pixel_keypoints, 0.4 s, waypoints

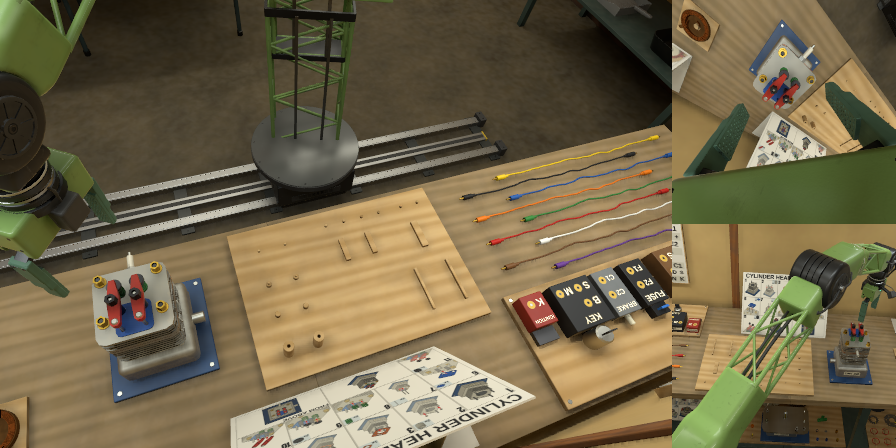R -336 34 562, -9 52 85, 26 -81 53, 104. Base. Camera 864, 9 -53 -85

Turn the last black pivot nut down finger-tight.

done
